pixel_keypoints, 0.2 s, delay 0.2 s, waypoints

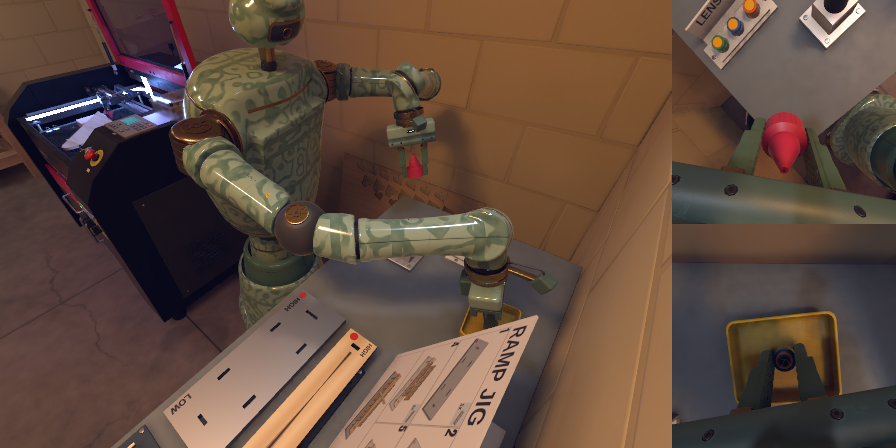R 294 181 617, 31 80 51, -43 60 -67, 22. L 202 -136 838, 21 88 43, -97 11 24, 40. Base. Camera 576, -4 -77 -64

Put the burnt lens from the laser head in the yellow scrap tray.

R649575502655637490653649514 L572349499574420494581419505 B500500500
